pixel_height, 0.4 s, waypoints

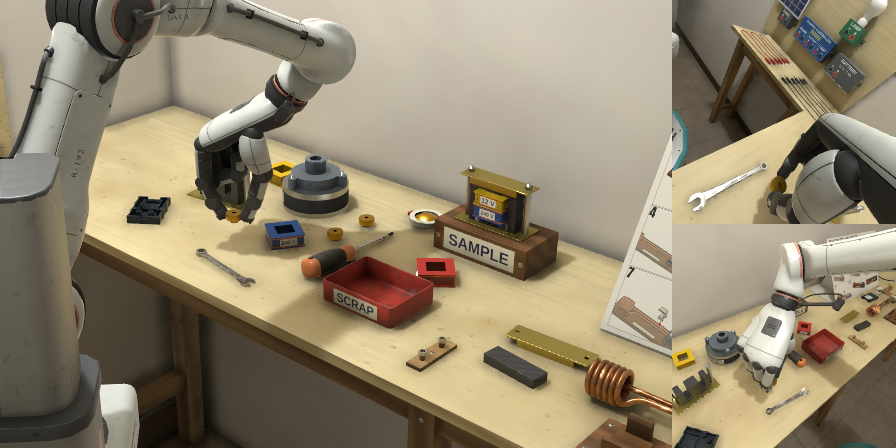R -152 724 1555, 1 100 1, -96 0 30, 8, tips 22 46 176, 22 87 178, 9 64 89, -14 61 79, -31 60 72. Base. Camera 799, 0 43 90, 100 -1 0

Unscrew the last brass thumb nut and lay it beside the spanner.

R235239023500499500492t500511497i502489497m500499500r500500500l501500500 B500500500
